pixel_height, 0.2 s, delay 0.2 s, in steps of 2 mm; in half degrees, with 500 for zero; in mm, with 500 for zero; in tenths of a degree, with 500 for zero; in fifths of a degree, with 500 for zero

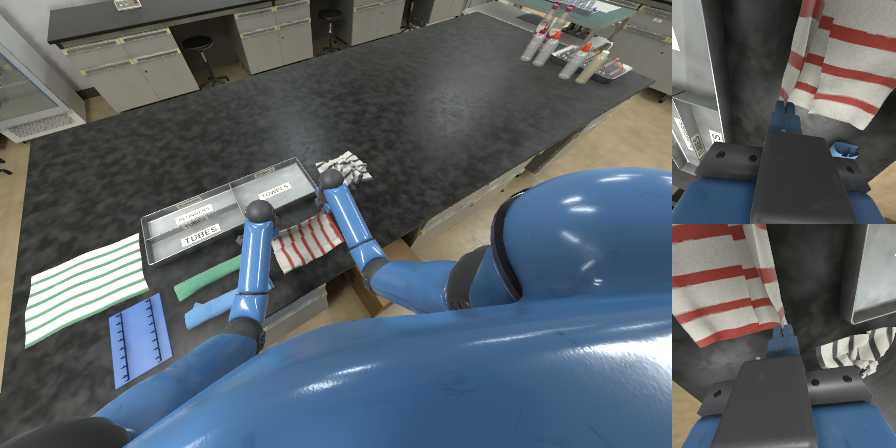R -42 740 513, -12 97 20, -50 -23 83, 2. L -239 739 396, -12 97 20, 49 24 -84, 3. Base. Head -21 59. Camera 1590, 0 86 52, 100 0 0

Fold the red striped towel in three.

R329214424520500512498 L274241425520500511499 B500500500
